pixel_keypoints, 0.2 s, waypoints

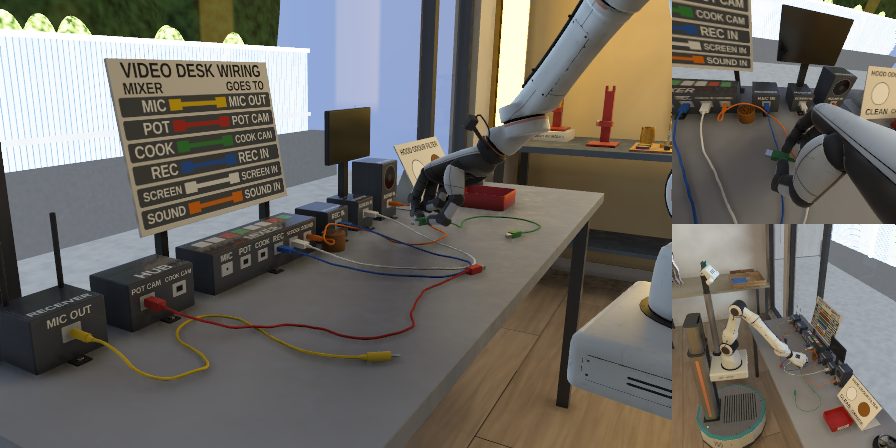R 187 2 1245, -36 93 1, -50 -21 84, 2, tips 25 50 154, 26 81 156, 9 64 89, -14 61 79, -31 60 72. Base. Camera 372, 0 -97 -25

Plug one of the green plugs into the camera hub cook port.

R598425465577508468574506465t502518491i503482489m500500501r500500500l501500501 B500500500
